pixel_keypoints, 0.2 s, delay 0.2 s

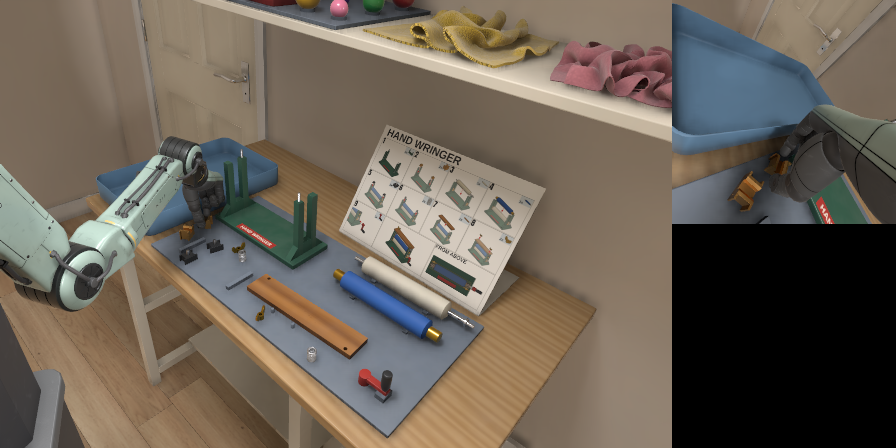R -338 -20 1195, -1 83 56, 5 -56 83, 19, tips 19 30 149, 20 83 151, 8 52 89, -13 48 80. Base. Camera 713, 6 -83 -56

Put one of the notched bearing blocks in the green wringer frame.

R361431505367497508370487502t500501500i499499500m500500500r500500500 B500500500
